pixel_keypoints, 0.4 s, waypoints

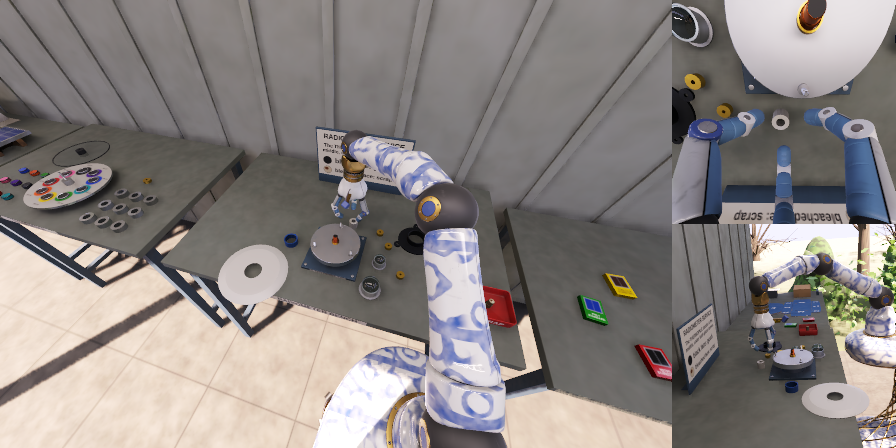R 52 -38 812, 0 68 73, -69 -53 49, 52, tips 0 -34 146, 30 17 146, -30 17 147. Base. Head 17 48. Camera 672, 0 -67 -74

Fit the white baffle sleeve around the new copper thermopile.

R519448562523493561511480552t500500500i500500500m501500500 B500500500 E499500
